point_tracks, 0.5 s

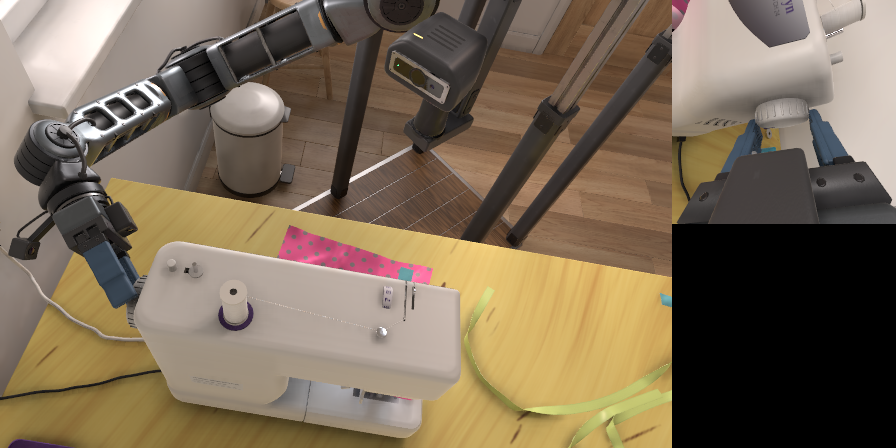R -250 90 606, 55 81 -20, 9 -29 -95, 61. Camera 1582, 12 -55 -83
0: (85.8, 217.2, 0.631)
1: (139.4, 301.9, 0.645)
2: (119.0, 291.7, 0.568)

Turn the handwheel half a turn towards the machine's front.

0: (93.6, 222.6, 0.645)
1: (142.3, 310.1, 0.650)
2: (121.1, 284.6, 0.563)
